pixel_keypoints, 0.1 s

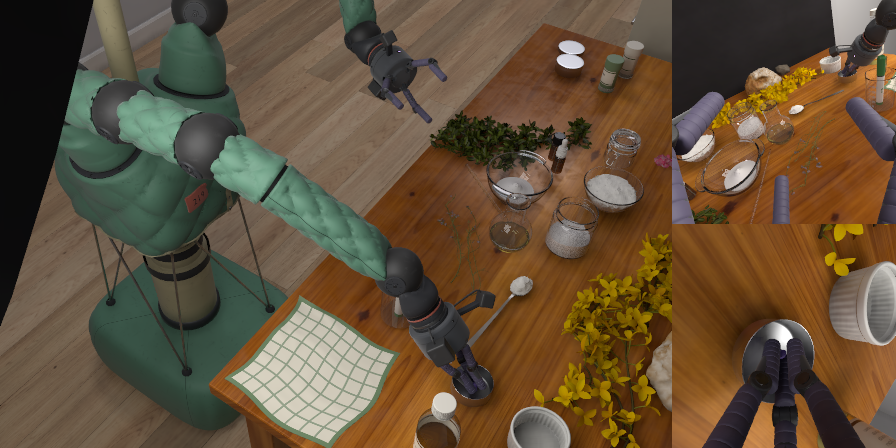R 230 262 1133, 55 77 32, 66 -16 -73, 8. L 175 -236 1338, 48 68 -55, -86 23 -47, 102. Camera 1023, 0 -69 -72

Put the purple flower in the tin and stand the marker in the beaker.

R601657500627735504648735495 L556268500563326500612312500
